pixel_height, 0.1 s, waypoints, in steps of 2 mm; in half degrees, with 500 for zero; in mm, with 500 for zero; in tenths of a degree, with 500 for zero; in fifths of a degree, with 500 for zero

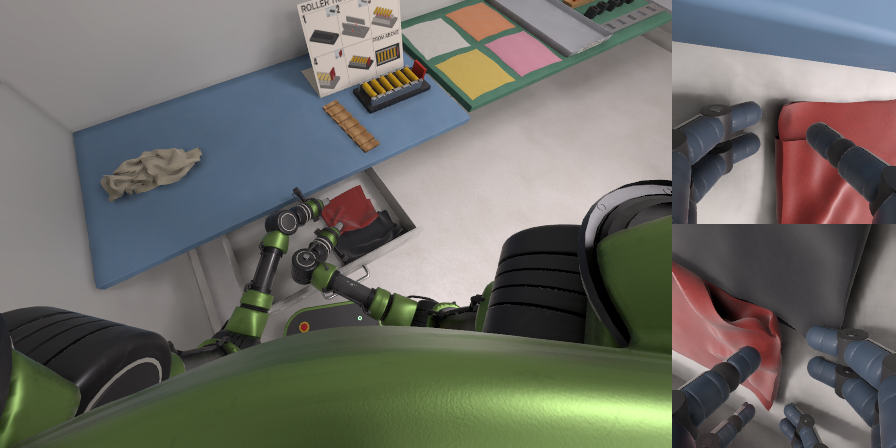R -14 815 325, 10 86 50, -64 44 -63, 30, tips 0 -24 146, 12 23 146, -12 23 147. L -69 818 428, 11 87 49, 85 -34 41, 30, tips 0 24 146, 12 -23 147, -12 -23 147. Base. Head -9 66. Camera 1544, 0 91 41, 100 0 0

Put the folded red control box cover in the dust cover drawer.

R328230388500500500501t500500500i500500500m500500500 L310204389500500500501t500499500i500500500m500500500 B499500500 E502499
